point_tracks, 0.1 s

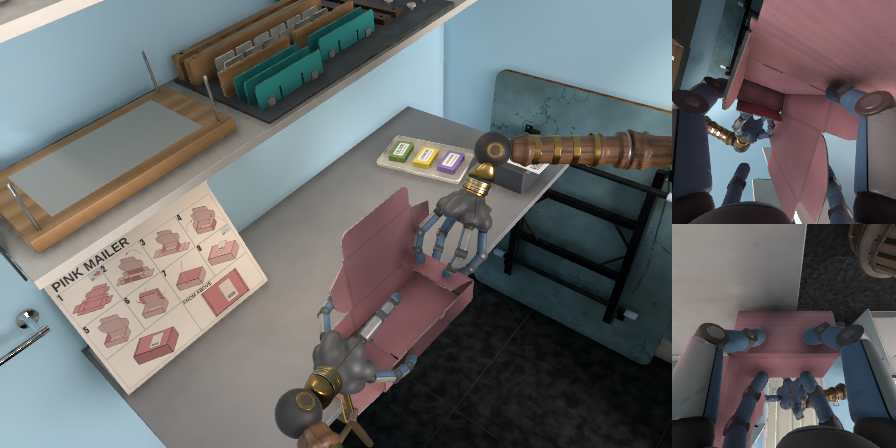R 247 92 1277, -36 91 20, 7 24 -97, 80, tips 0 -50 179, 50 0 179, 0 50 179, -50 1 179. L 77 221 1157, 50 -36 79, -42 70 58, 167, tips 0 89 181, 100 -1 178, 0 -98 179, -99 0 179. Base. Camera 1940, -13 -73 -67
0: (462.0, 215.3, 1.253)
1: (435.6, 256.0, 1.325)
2: (446.8, 269.3, 1.229)
3: (0.000, -0.050, 0.179)
4: (0.050, 0.000, 0.179)
5: (0.000, 0.050, 0.179)
6: (-0.050, 0.001, 0.179)
10: (343.9, 359.5, 1.062)
11: (352.1, 352.9, 1.211)
12: (392.8, 300.8, 1.102)
13: (0.000, 0.089, 0.181)
14: (0.100, -0.001, 0.178)
15: (0.000, -0.098, 0.179)
16: (-0.099, 0.000, 0.179)
base: (0.000, 0.000, 0.000)

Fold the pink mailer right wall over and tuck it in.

0: (461.9, 215.8, 1.254)
1: (435.5, 256.3, 1.327)
2: (446.6, 269.8, 1.230)
5: (0.000, 0.050, 0.180)
6: (-0.050, 0.000, 0.179)
10: (344.6, 360.3, 1.066)
11: (352.7, 355.0, 1.218)
12: (394.3, 299.9, 1.103)
13: (0.000, 0.099, 0.179)
14: (0.097, 0.000, 0.179)
15: (0.000, -0.097, 0.179)
16: (-0.098, 0.000, 0.179)
